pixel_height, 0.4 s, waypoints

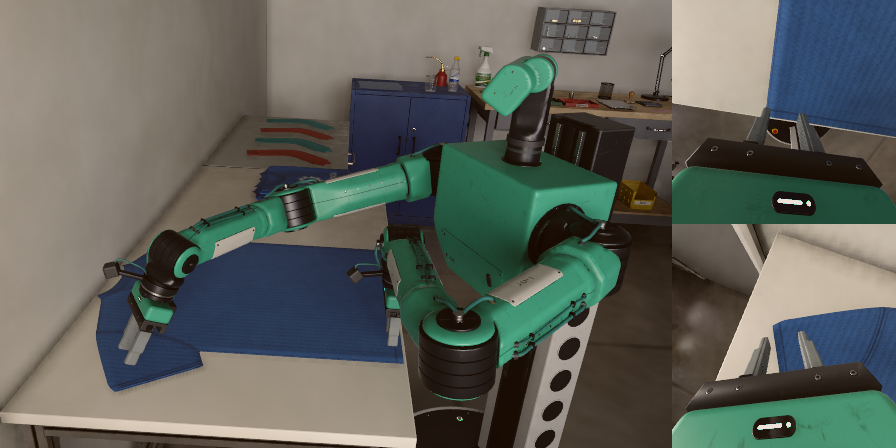R -357 662 861, -40 88 -25, -51 1 86, 42. L 153 676 974, 0 100 0, 3 0 100, 40. Base. Camera 731, 2 40 91, 100 -5 0

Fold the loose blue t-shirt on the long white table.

R131365028 L392349015
